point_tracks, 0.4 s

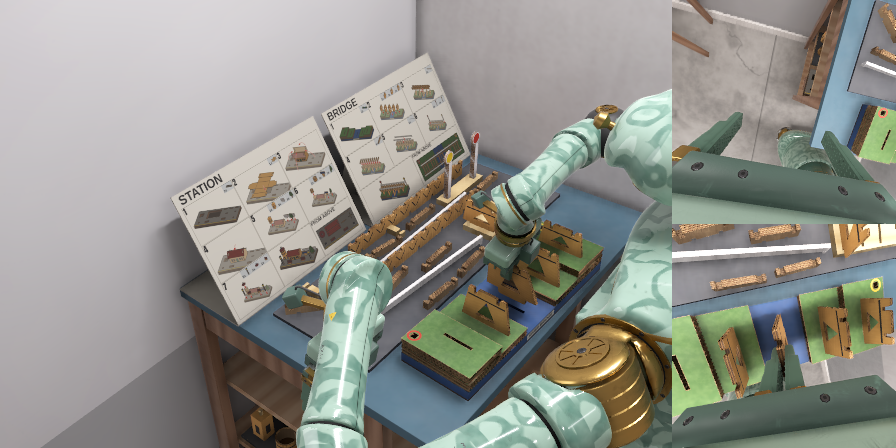R 317 85 1412, 11 58 81, 64 -66 39, 5. L 3 226 1107, -10 72 69, 66 -47 59, 110. Base. Camera 1037, -5 -81 -59
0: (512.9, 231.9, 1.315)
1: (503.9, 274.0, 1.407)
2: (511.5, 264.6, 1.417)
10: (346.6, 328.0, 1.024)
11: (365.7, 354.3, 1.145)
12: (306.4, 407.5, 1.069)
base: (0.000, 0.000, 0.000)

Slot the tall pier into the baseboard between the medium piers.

0: (512.7, 236.7, 1.322)
1: (504.4, 277.2, 1.414)
2: (510.5, 269.8, 1.422)
10: (346.8, 328.3, 1.024)
11: (365.8, 354.5, 1.145)
12: (306.5, 407.7, 1.068)
